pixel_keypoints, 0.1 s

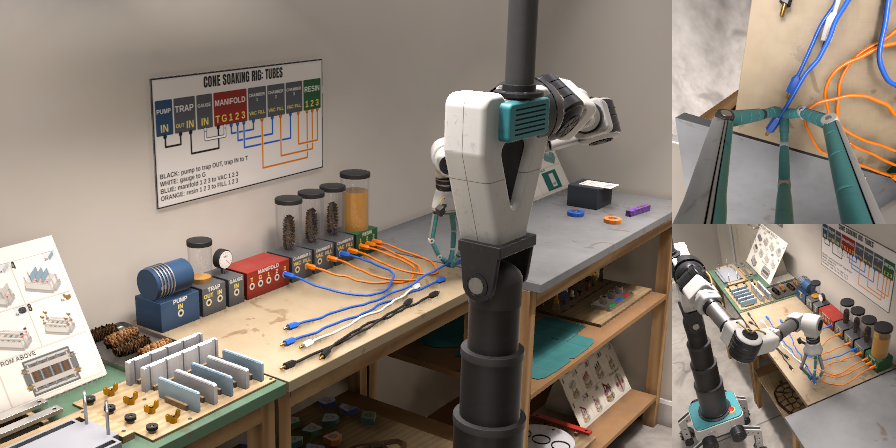R 296 102 2425, 7 95 32, -64 -20 74, 0, tips 0 -10 198, 0 0 199, -6 4 197. Base. Camera 1634, 0 -96 -26

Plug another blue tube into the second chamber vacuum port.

R590479494601547491581541499t500523491i470483482m525485487 B500500500
